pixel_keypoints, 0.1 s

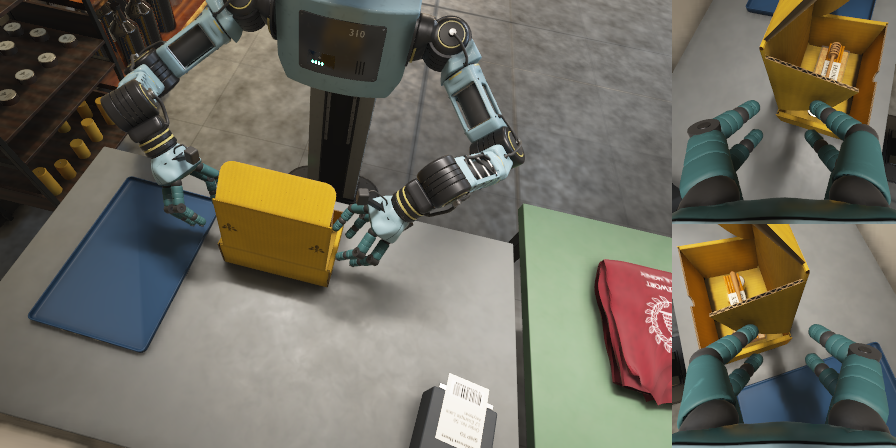R -253 -30 750, 43 77 47, -52 64 -57, 51, tips 19 -34 131, 19 33 131, -19 33 131, -19 -33 131. L 21 38 736, -70 48 53, -9 -79 61, 51, tips 19 34 131, 19 -33 131, -19 -33 131, -19 33 131. Base. Camera 1603, 9 -53 -85

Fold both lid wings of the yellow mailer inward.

R332413479385465492367500492t500502500i500497500m500497500r500503500 L551494479504510493501551496t499497500i500503500m500503500r500497500 B500500500
